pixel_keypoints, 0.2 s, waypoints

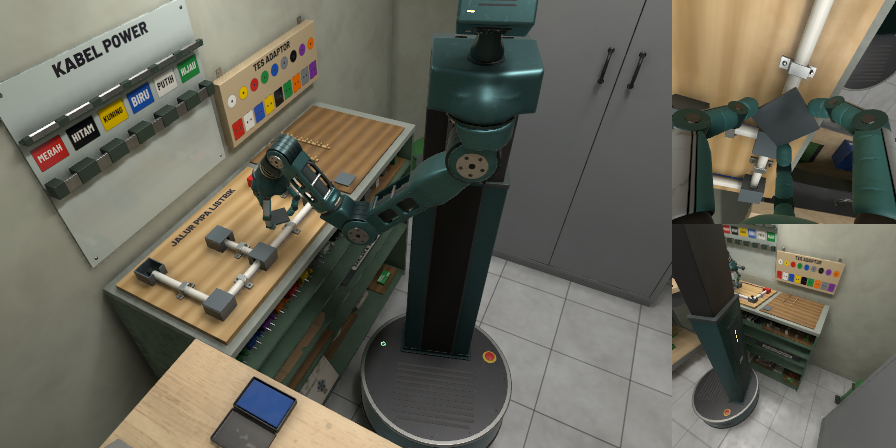R -161 -25 1297, 5 73 68, 76 41 -51, 60, tips 0 -39 152, 31 18 152, -34 20 152. Base. Camera 1823, -6 -73 -68

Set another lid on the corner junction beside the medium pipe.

R434432499432477497448492502t500509498i493495498m510490497 B525499443
